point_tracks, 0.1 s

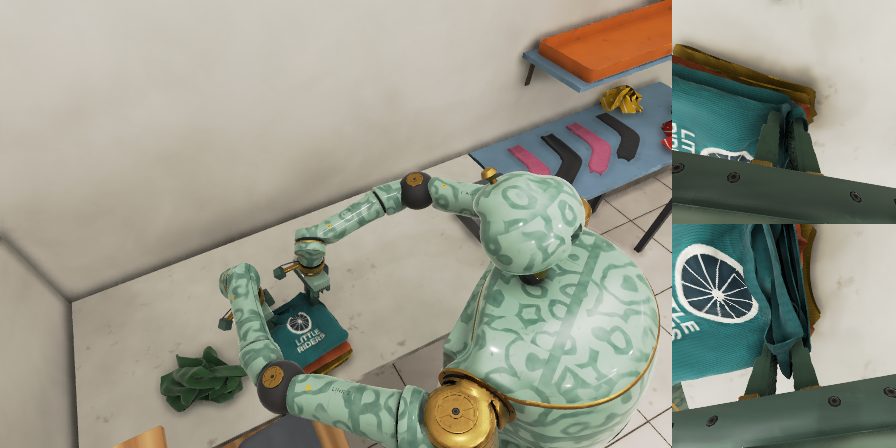R -66 205 1192, -2 76 65, -57 -54 62, 16. L -182 263 1146, 18 63 76, -57 -56 60, 11. Base. Camera 1914, -6 -66 -75
0: (310.1, 267.1, 1.114)
1: (314.5, 301.7, 1.181)
2: (307.6, 293.3, 1.203)
10: (251.5, 300.1, 1.055)
11: (263.6, 318.3, 1.155)
12: (269.2, 326.5, 1.136)
base: (0.000, 0.000, 0.000)

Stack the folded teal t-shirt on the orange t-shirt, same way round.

0: (309.7, 266.3, 1.115)
1: (317.1, 304.4, 1.173)
2: (304.5, 289.0, 1.214)
10: (251.2, 299.1, 1.056)
11: (260.3, 313.1, 1.167)
12: (272.1, 330.2, 1.127)
